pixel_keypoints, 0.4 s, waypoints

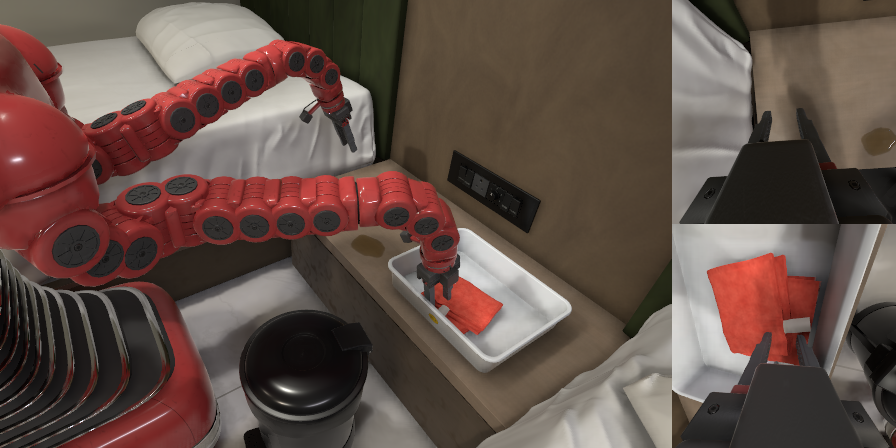R 224 166 941, 18 69 70, -82 50 -28, 36. L 36 -226 1224, 31 61 73, 54 53 -66, 36. Camera 1043, 2 -79 -62

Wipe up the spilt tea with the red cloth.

R602561497608604495596618501 L499330499
